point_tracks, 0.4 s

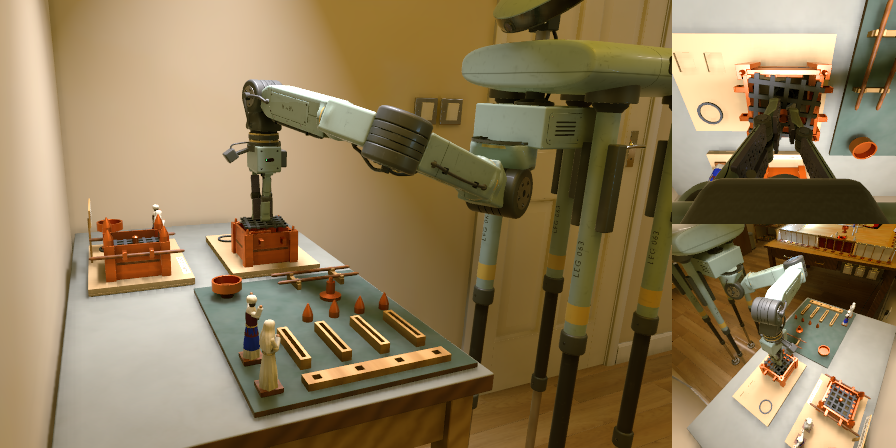R -157 -25 1139, -3 97 25, 41 24 -88, 9. Base. Camera 383, 3 -97 -25
0: (262.8, 156.5, 1.109)
1: (260.9, 210.0, 1.152)
2: (264.7, 213.0, 1.127)
base: (0.000, 0.000, 0.000)

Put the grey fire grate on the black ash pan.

0: (262.7, 157.0, 1.109)
1: (261.4, 211.0, 1.148)
2: (264.2, 213.0, 1.131)
